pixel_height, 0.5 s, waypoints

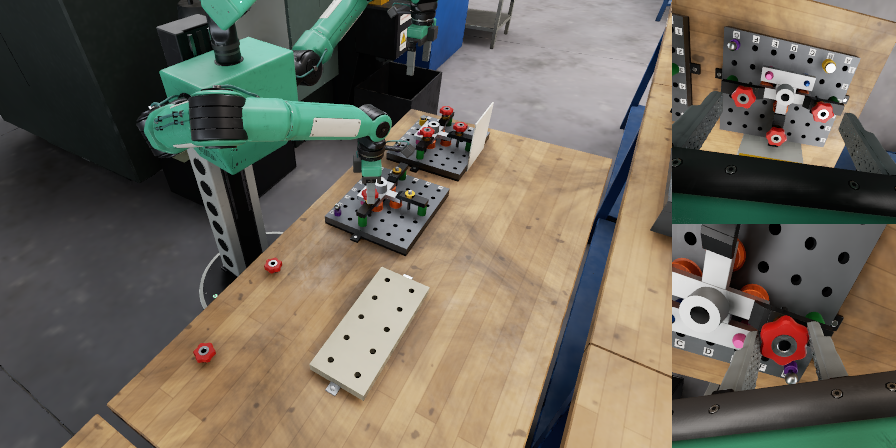R 64 715 900, 0 100 0, -3 0 -100, 44. L 232 538 1306, -1 100 0, 51 0 86, 110. Base. Camera 824, -3 67 74, 100 4 0

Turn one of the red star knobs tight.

R369192109500627500490 L417063285 B500500500
